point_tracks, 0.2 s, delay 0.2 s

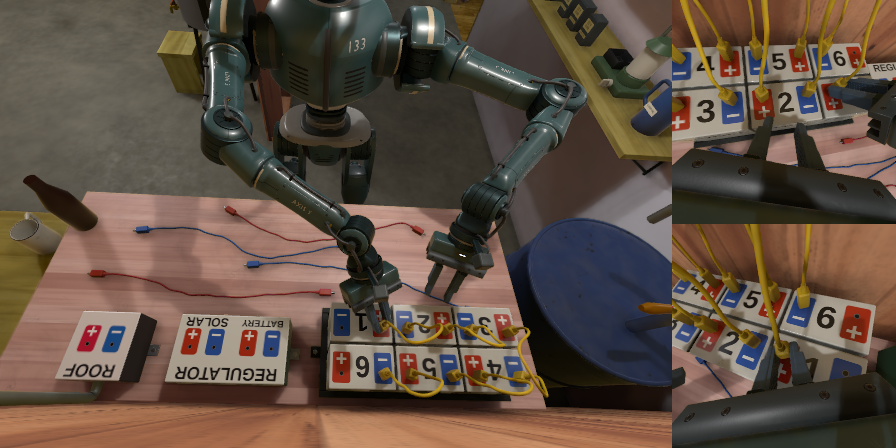R 95 206 630, 28 89 37, -87 39 -29, 17. L 216 143 639, -25 87 42, -93 -33 13, 31. Base. Camera 836, 6 -49 -87
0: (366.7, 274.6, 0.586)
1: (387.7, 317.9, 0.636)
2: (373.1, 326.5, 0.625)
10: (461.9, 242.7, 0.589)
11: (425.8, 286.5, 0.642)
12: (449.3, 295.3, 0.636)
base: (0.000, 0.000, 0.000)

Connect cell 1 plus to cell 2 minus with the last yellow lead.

0: (366.4, 277.7, 0.594)
1: (382.7, 321.2, 0.645)
2: (374.9, 325.8, 0.639)
10: (461.9, 243.9, 0.589)
11: (425.8, 287.5, 0.642)
12: (449.3, 296.2, 0.636)
